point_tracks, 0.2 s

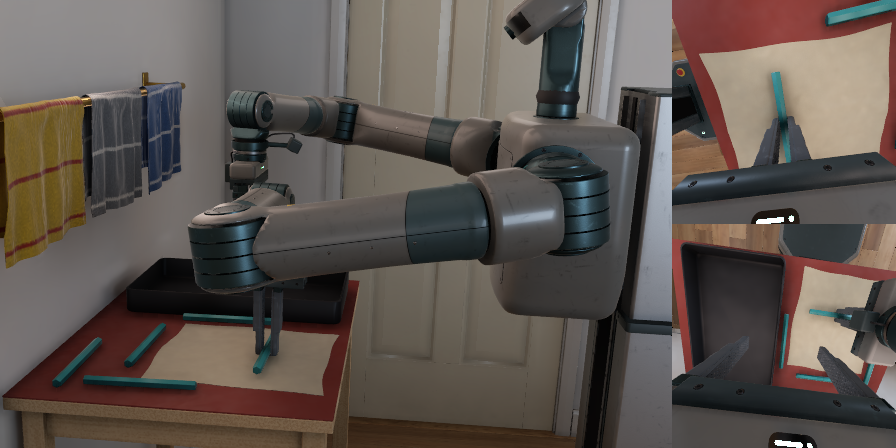R -167 39 1459, -3 97 23, -11 22 -97, 128. L -122 217 1335, -4 97 23, -99 -6 10, 15. Base. Camera 539, 3 -97 -23
0: (248.8, 182.2, 1.432)
1: (256.5, 234.2, 1.531)
2: (239.8, 253.4, 1.388)
10: (267.6, 281.1, 1.307)
11: (256.6, 345.0, 1.336)
12: (275.9, 346.6, 1.333)
base: (0.000, 0.000, 0.000)

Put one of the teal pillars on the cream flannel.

0: (248.8, 182.2, 1.432)
1: (256.5, 234.1, 1.531)
2: (239.8, 253.4, 1.388)
10: (267.4, 282.7, 1.308)
11: (257.8, 346.7, 1.337)
12: (274.4, 348.0, 1.334)
